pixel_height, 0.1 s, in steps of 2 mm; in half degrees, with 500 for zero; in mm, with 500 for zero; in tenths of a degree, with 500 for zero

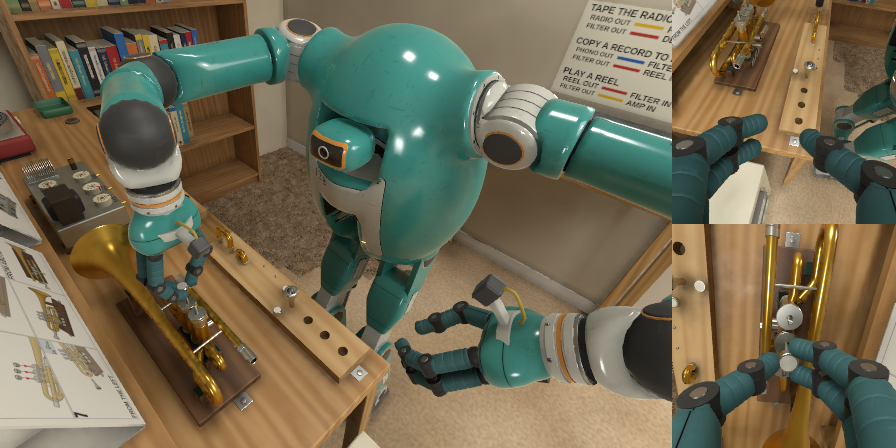R -201 414 355, -1 100 0, -58 0 -81, 6, tips 0 -11 145, 12 12 147, -12 11 146. L 123 379 250, -63 64 44, 56 -1 83, 28, tips 0 21 146, 12 -21 147, -12 -26 147. Base. Camera 1397, 4 63 77, 100 -6 0

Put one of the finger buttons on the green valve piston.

R183284489500500500494t500509496i500492497m500492497 L418339509500500500499t500500500i500500500m500500500 B500500500
